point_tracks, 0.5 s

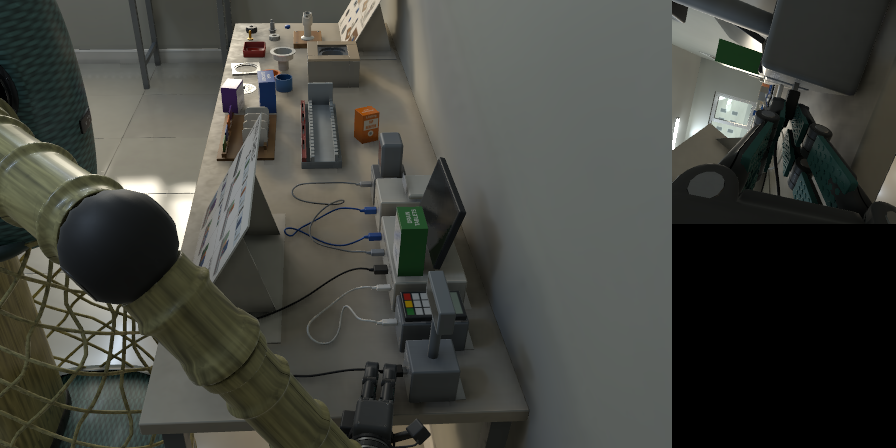R 74 254 1051, 16 -50 85, 0 86 51, 10. Base. Camera 853, 1 -82 -58
0: (371.7, 432.6, 0.949)
1: (379.7, 369.1, 1.044)
2: (379.1, 382.5, 1.059)
base: (0.000, 0.000, 0.000)

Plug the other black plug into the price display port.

0: (380.2, 432.2, 0.949)
1: (387.9, 369.6, 1.045)
2: (387.2, 381.4, 1.058)
